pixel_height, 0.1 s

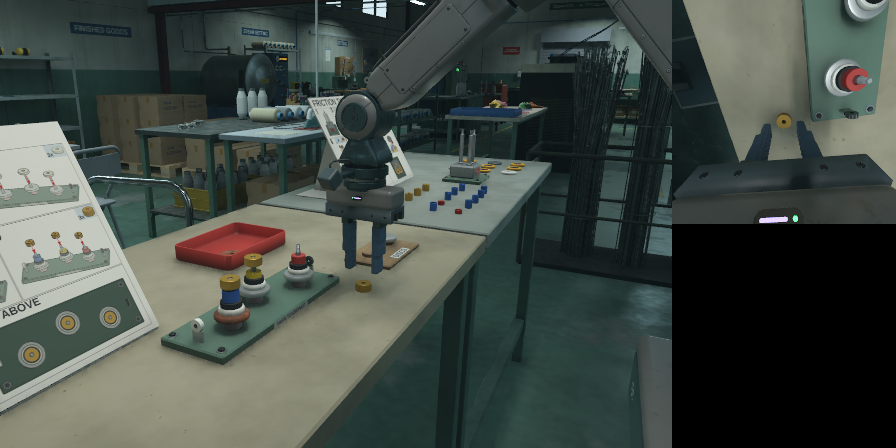R 44 280 771, 0 100 -1, -85 1 52, 36. Base. Camera 326, 0 27 96, 100 0 0

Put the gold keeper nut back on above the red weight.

R363267037500494500500 B500500500
